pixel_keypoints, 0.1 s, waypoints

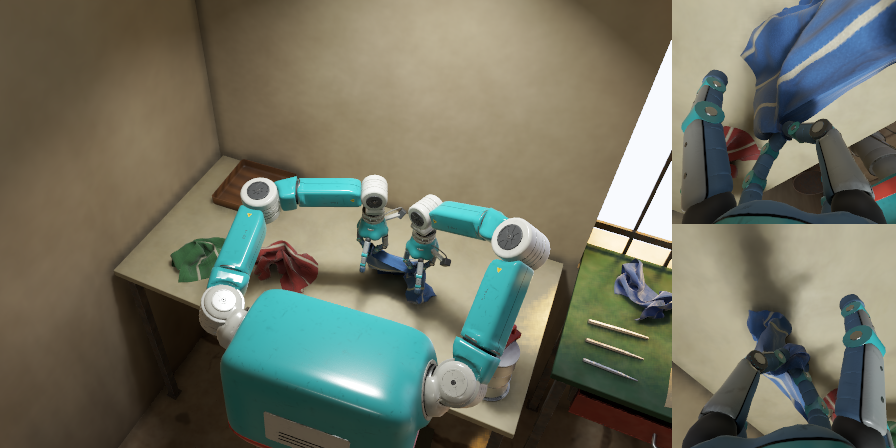R 226 121 1694, 1 71 71, -98 -11 13, 0, tips 0 -1 122, 75 0 122, 0 11 121, -75 0 122. L 99 72 1746, 1 71 71, 93 25 -26, 0, tips 0 7 121, 76 0 122, 0 -4 119, -75 0 122. Base. Camera 1460, 0 -71 -71

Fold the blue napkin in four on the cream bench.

R580539500580584500572583500t500520484i500500500m500472480r500500500 L530509500532555500525552500t500485490i500500500m500522483r500500500 B500500501
